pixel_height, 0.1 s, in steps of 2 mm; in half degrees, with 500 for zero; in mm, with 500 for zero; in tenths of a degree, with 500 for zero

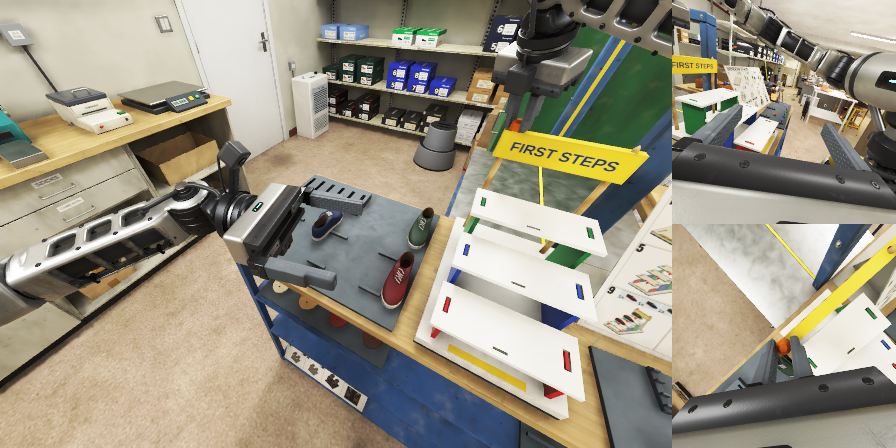R 346 175 462, 30 94 17, 49 0 -87, 19. L 6 209 194, 95 -3 -30, -30 0 -95, 110. Base. Camera 1338, 0 69 72, 100 0 0

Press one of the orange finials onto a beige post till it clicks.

R517121581500500500481 L340237564 B500500500
